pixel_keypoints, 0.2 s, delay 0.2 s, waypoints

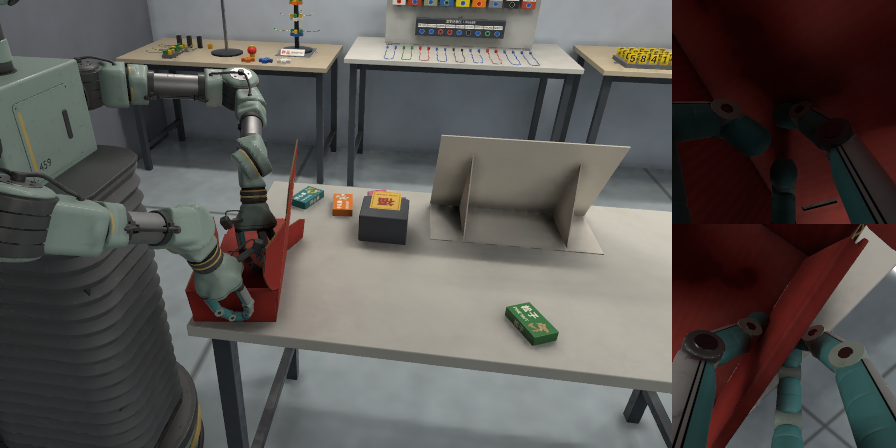R -186 169 1011, 27 68 68, 7 69 -72, 11, tips 0 -20 151, 4 9 149, -5 9 149. L -176 100 1161, 4 99 12, -100 4 6, 10, tips 0 -1 145, 16 -9 108, -17 -10 109. Base. Camera 1469, 1 -86 -50

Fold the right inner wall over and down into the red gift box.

R379577493405603513404651487t500545471i460471456m540471456 L418495505409572507430572506t500531511i500500500m500500500 B500500500
